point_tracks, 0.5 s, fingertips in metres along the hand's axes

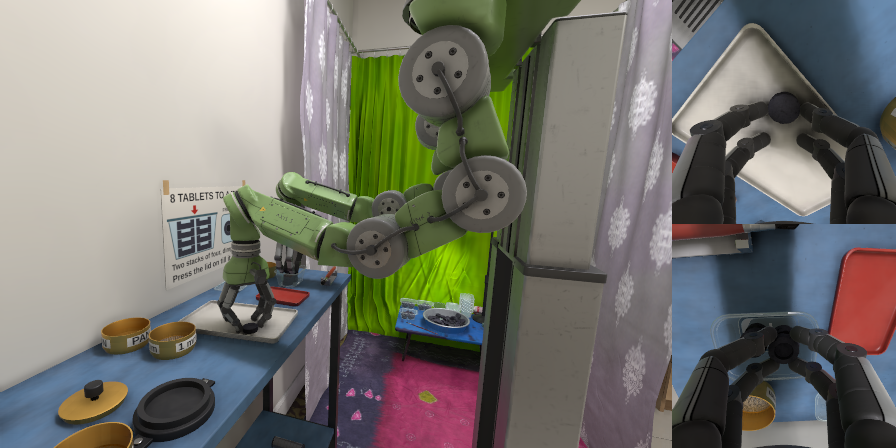R -147 139 987, -4 99 10, -25 9 -96, 12, tips 19 -14 146, 18 14 146, -18 12 146, -18 -13 146. L -196 213 698, -3 99 15, -83 6 -56, 31, tips 18 23 147, 18 -24 147, -18 -22 147, -18 22 147. Base. Camera 338, 3 -99 -15
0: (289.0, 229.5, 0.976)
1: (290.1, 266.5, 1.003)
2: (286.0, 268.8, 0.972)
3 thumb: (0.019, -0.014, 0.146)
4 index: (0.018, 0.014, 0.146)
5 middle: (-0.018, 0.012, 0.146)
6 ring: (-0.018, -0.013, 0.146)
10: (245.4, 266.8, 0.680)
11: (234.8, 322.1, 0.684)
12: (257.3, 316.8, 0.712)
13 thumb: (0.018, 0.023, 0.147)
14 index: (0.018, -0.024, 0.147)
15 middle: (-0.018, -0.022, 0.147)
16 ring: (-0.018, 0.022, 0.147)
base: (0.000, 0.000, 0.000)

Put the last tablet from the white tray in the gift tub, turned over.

0: (289.2, 230.0, 0.976)
1: (290.7, 266.8, 1.006)
2: (285.7, 269.5, 0.969)
3 thumb: (0.019, -0.018, 0.147)
4 index: (0.018, 0.018, 0.147)
5 middle: (-0.018, 0.016, 0.146)
6 ring: (-0.018, -0.017, 0.146)
10: (245.6, 267.7, 0.680)
11: (238.7, 322.1, 0.688)
12: (253.9, 318.5, 0.707)
13 thumb: (0.018, 0.017, 0.146)
14 index: (0.018, -0.016, 0.145)
15 middle: (-0.018, -0.015, 0.145)
16 ring: (-0.018, 0.015, 0.145)
